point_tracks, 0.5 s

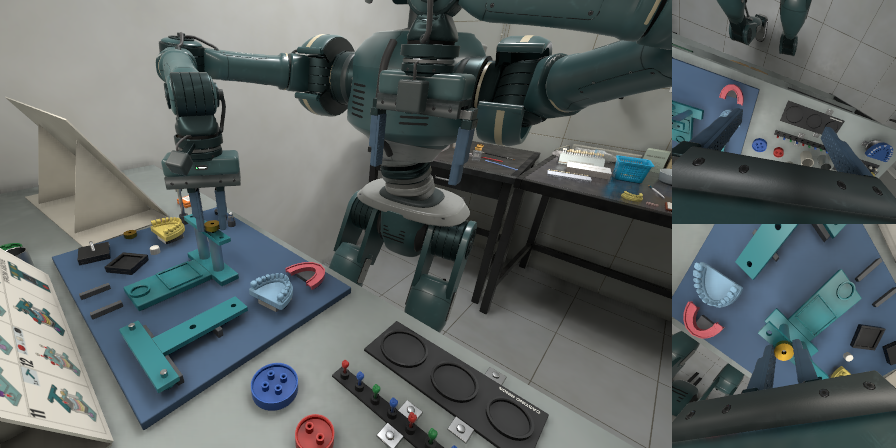R -215 -2 591, -3 89 46, -97 9 -23, 25. L 110 -83 482, -3 89 46, 80 30 -52, 110. Base. Camera 1249, 3 -89 -46
0: (200.4, 153.8, 0.536)
1: (224.3, 220.6, 0.596)
2: (197.1, 222.8, 0.586)
10: (425.6, 71.9, 0.427)
11: (458.2, 174.6, 0.448)
12: (373.2, 155.6, 0.516)
base: (0.000, 0.000, 0.000)

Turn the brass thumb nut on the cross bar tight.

0: (200.5, 153.8, 0.536)
1: (215.1, 223.0, 0.587)
2: (206.5, 220.4, 0.595)
10: (425.5, 71.9, 0.427)
11: (458.1, 174.6, 0.448)
12: (373.2, 155.6, 0.516)
